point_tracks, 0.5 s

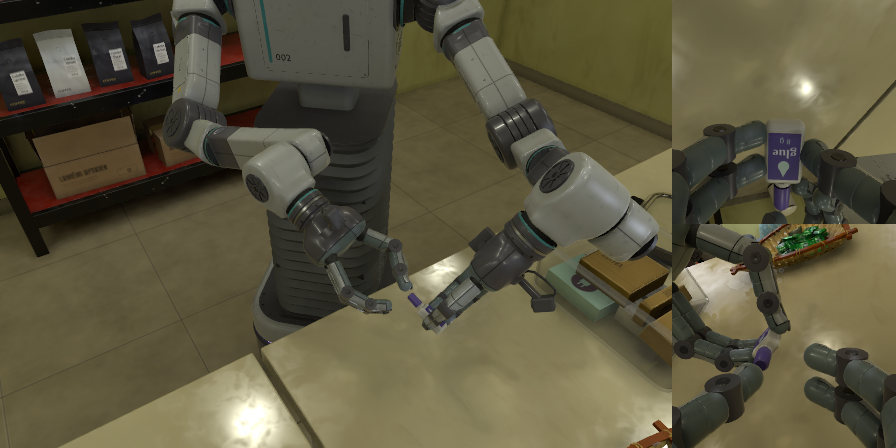R 75 93 710, 70 69 -18, -71 64 -28, 24, tips 0 -21 145, 12 20 147, -12 20 147. L 136 122 695, -59 66 46, -49 16 -86, 18, tips 0 18 145, 12 -18 146, -12 -17 146. Camera 610, -2 -78 -62
0: (328.9, 230.3, 0.731)
1: (401.1, 280.5, 0.716)
2: (378.9, 302.7, 0.703)
3: (0.000, -0.021, 0.145)
4: (0.012, 0.020, 0.147)
5: (-0.012, 0.020, 0.147)
10: (502.8, 257.6, 0.639)
11: (431.9, 319.2, 0.678)
12: (441.1, 310.1, 0.711)
13: (0.000, 0.018, 0.145)
14: (0.012, -0.018, 0.146)
15: (-0.012, -0.017, 0.146)

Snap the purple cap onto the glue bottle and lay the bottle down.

0: (334.4, 224.1, 0.732)
1: (398.8, 283.9, 0.712)
2: (373.3, 302.6, 0.702)
3: (0.000, -0.022, 0.145)
10: (502.7, 257.7, 0.639)
11: (433.6, 317.5, 0.685)
12: (439.3, 311.9, 0.705)
13: (0.000, -0.002, 0.136)
14: (0.012, -0.003, 0.140)
15: (-0.012, -0.003, 0.140)
